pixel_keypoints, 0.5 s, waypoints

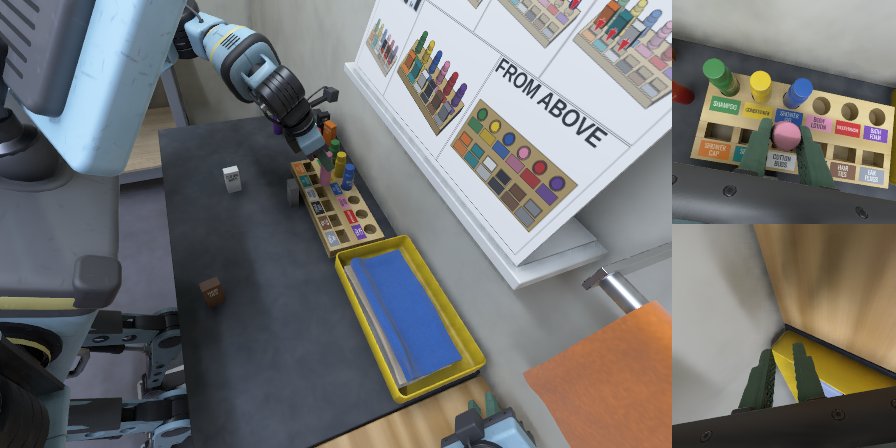R 229 284 540, 35 -11 93, -72 60 34, 20. L -22 -146 801, 39 46 80, 34 74 -58, 26. Base. Camera 1440, 9 -64 -77

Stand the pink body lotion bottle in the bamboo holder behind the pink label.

R649852500 L484379464509438470503421466 B500500500
